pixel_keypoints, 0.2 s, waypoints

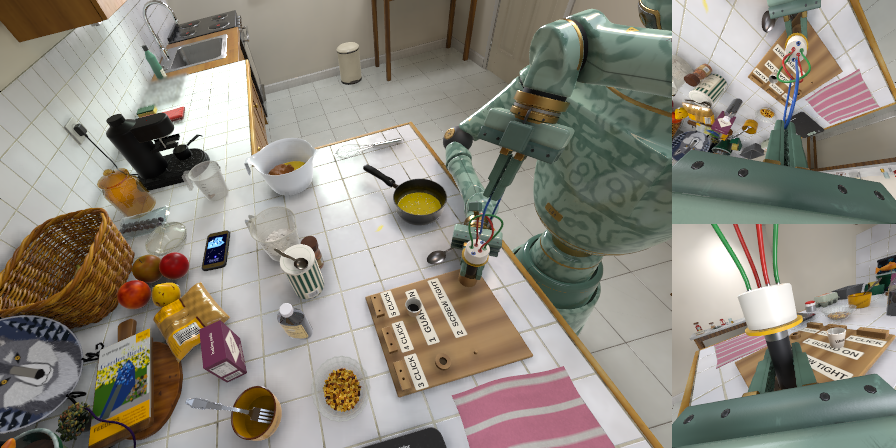R 318 112 718, -37 74 -56, -92 -19 35, 23. L 264 -55 509, -19 84 51, 70 48 -52, 3. Base. Camera 736, -16 -64 -75

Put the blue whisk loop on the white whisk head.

R639512500638571506629568495 L687365547661471540645461544 B500500500
